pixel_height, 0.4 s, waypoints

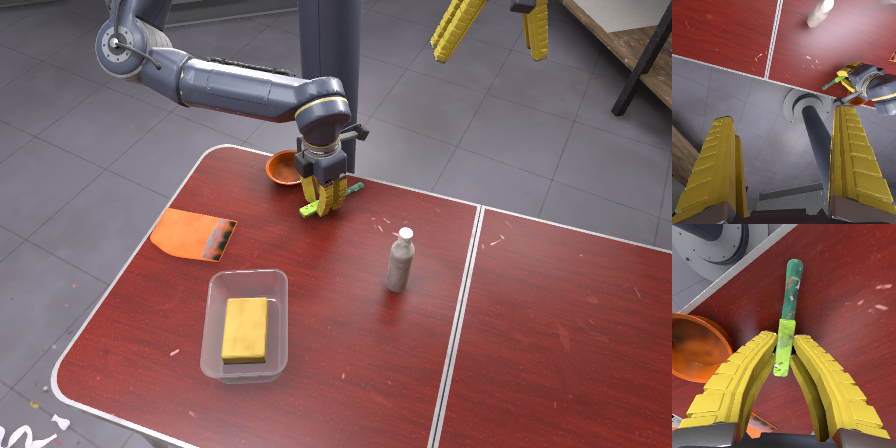R -24 767 651, 0 100 -1, 55 0 -83, 17. L 219 426 642, 0 100 0, -100 0 -5, 110. Camera 778, 0 79 61, 100 0 0

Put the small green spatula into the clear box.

R317175105500514500486 L485053353
